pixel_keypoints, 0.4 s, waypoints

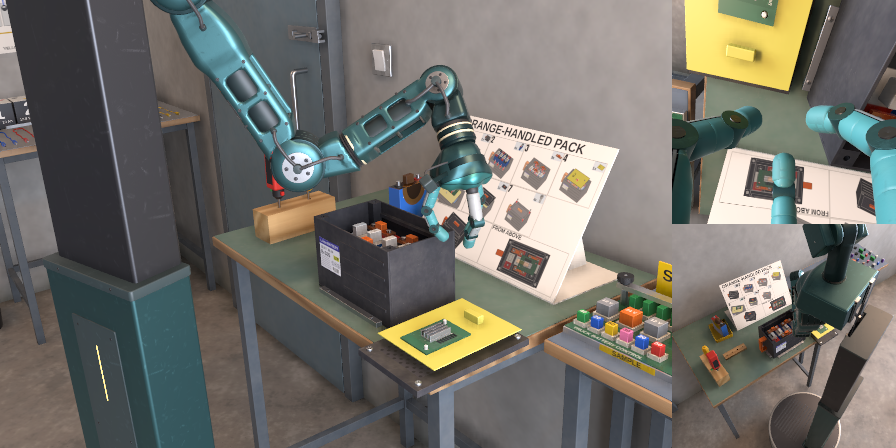R 210 15 1229, 7 91 41, -31 -37 87, 38, tips 0 -27 153, 24 14 153, -23 14 153. Base. Camera 630, -7 -93 -35

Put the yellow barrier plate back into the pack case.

R631493478635605473627584473t500500500i500500500m500500500 B500500500
